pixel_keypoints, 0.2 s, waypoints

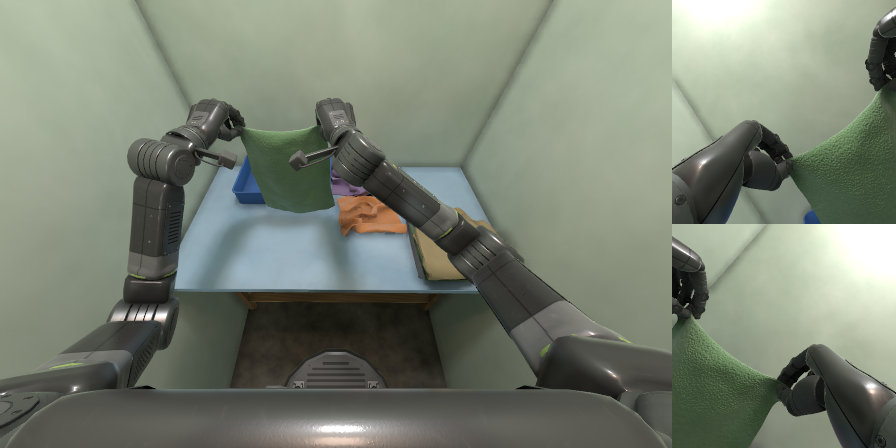R -33 -236 554, -20 -15 97, -18 -97 -18, 0, tips 16 46 121, 19 62 126, 4 59 126, -13 52 122, -27 53 110. L -241 -236 554, 13 -16 98, -12 98 17, 0, tips 18 -46 122, 21 -59 126, 4 -56 126, -13 -49 122, -27 -52 110. Base. Head 0 52. Camera 665, 0 -61 -79

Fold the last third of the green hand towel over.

R494332500t503523488i501478491m501489495r500501500l500500500 L368333500402363500402350500t501476487i499520492m501510495r500499500l500500500 B500499500
